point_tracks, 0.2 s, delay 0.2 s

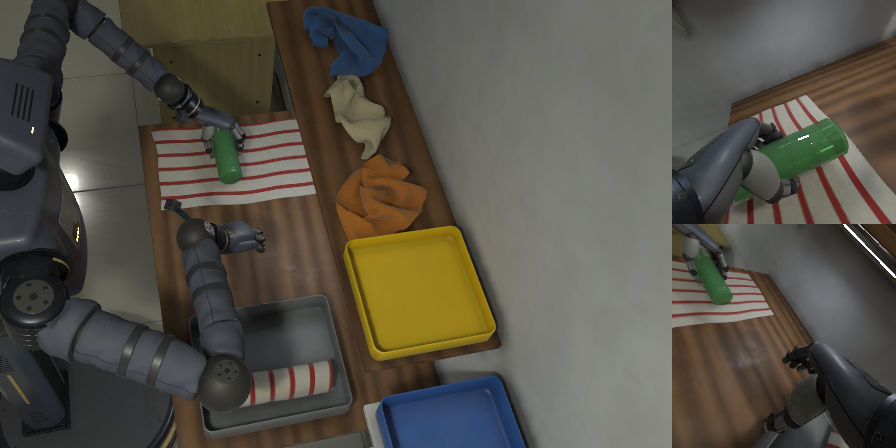R -228 63 1600, -13 53 84, 72 -53 44, 84, tips 15 -3 125, 21 96 126, 4 96 125, -13 96 122, -28 96 107. L -289 -187 1879, 5 77 63, -97 18 -15, 49, tips 15 -17 124, 21 -82 125, 4 -79 125, -12 -78 122, -27 -82 109. Base. Camera 2424, 12 -53 -84
0: (232.3, 222.7, 1.499)
1: (213.2, 264.7, 1.577)
2: (250.1, 238.6, 1.623)
3: (0.015, -0.003, 0.125)
4: (0.021, 0.096, 0.126)
5: (0.004, 0.096, 0.125)
6: (-0.013, 0.096, 0.122)
7: (-0.028, 0.096, 0.107)
10: (216.5, 110.5, 1.803)
11: (210.2, 153.0, 1.874)
12: (236.7, 148.6, 1.884)
13: (0.015, -0.017, 0.124)
14: (0.021, -0.082, 0.125)
15: (0.004, -0.079, 0.125)
16: (-0.012, -0.078, 0.122)
17: (-0.027, -0.082, 0.109)
base: (0.000, 0.000, 0.000)

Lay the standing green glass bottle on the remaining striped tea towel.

0: (232.2, 222.7, 1.499)
1: (213.1, 264.6, 1.577)
2: (250.0, 238.7, 1.623)
4: (0.021, 0.097, 0.126)
6: (-0.013, 0.097, 0.122)
7: (-0.028, 0.098, 0.106)
10: (216.7, 114.4, 1.814)
11: (213.0, 156.1, 1.886)
12: (233.6, 152.7, 1.894)
13: (0.015, -0.052, 0.113)
14: (0.020, -0.060, 0.121)
15: (0.004, -0.068, 0.123)
16: (-0.013, -0.075, 0.121)
17: (-0.027, -0.081, 0.109)
